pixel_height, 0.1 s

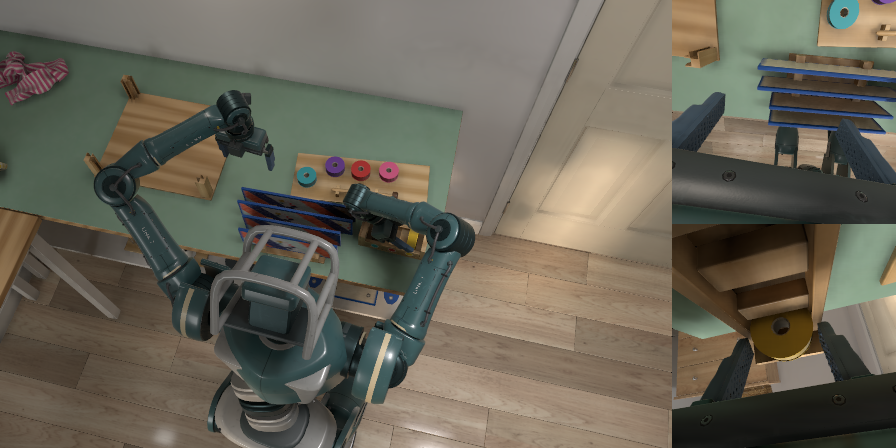R 161 1545 697, 69 70 -19, 26 0 96, 65. L -252 1333 818, 0 100 0, 94 0 -34, 110. Base. Camera 1601, -2 90 43, 100 3 0

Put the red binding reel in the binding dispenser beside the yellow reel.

R411233074500500500500 L247157267 B500500500
